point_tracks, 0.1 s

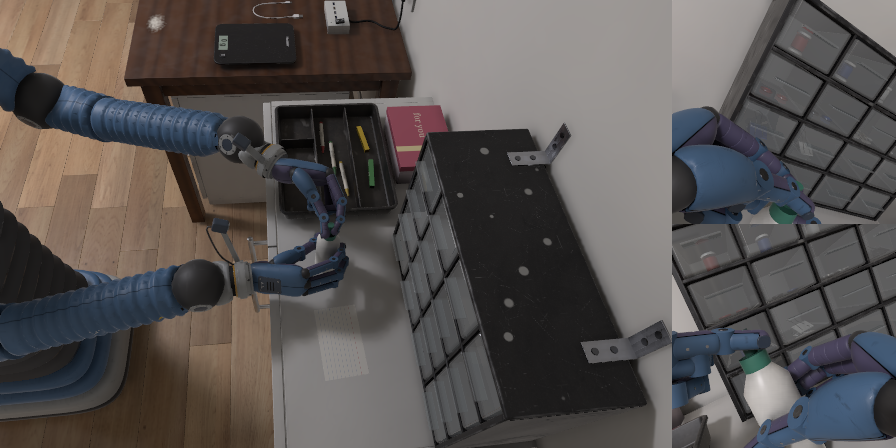R -20 38 854, 62 -43 65, 78 39 -49, 41, tips 15 18 146, 22 74 144, 6 73 143, -10 73 139. L -17 9 787, 30 92 -26, -95 27 -12, 0, tips 16 -38 144, 14 -55 143, 6 -37 75, -9 -35 58. Camera 799, 6 -53 -85
0: (278.7, 276.2, 0.776)
1: (311.9, 236.7, 0.869)
2: (337.0, 250.1, 0.840)
3: (0.015, 0.018, 0.146)
4: (0.022, 0.074, 0.144)
5: (0.006, 0.073, 0.143)
6: (-0.010, 0.073, 0.139)
10: (305.4, 166.0, 0.819)
11: (319.4, 230.0, 0.786)
12: (330.6, 226.8, 0.789)
13: (0.016, -0.038, 0.144)
14: (0.014, -0.055, 0.143)
15: (0.006, -0.037, 0.075)
16: (-0.009, -0.035, 0.058)

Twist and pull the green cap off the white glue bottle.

0: (278.5, 277.1, 0.778)
1: (314.9, 239.1, 0.867)
2: (333.7, 249.2, 0.844)
3: (0.014, 0.040, 0.144)
4: (0.021, 0.054, 0.138)
5: (0.006, 0.064, 0.140)
6: (-0.010, 0.067, 0.137)
10: (304.2, 163.3, 0.812)
11: (320.1, 227.4, 0.780)
12: (331.3, 224.0, 0.783)
13: (0.019, -0.071, 0.136)
14: (0.021, -0.021, 0.123)
15: (0.007, -0.036, 0.072)
16: (-0.009, -0.036, 0.058)
